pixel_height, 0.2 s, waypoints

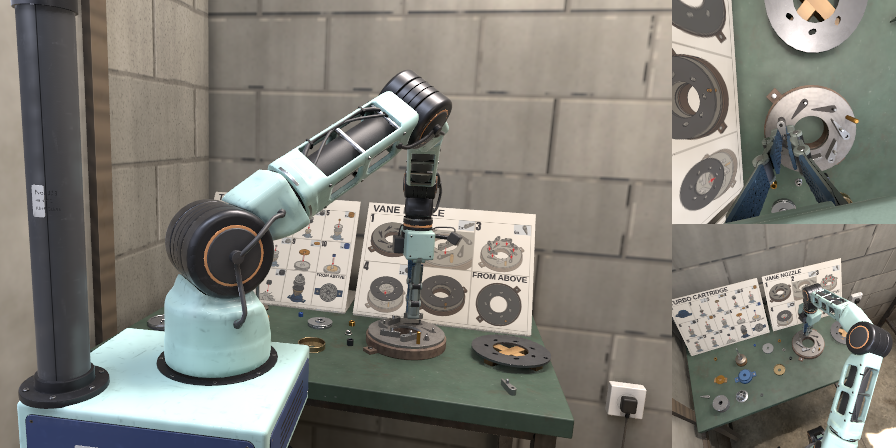R 187 386 1137, 1 100 0, 3 0 -100, 11. Base. Camera 452, 1 17 98, 100 -4 0

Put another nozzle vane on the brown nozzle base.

R412310061500500500490 B500500500
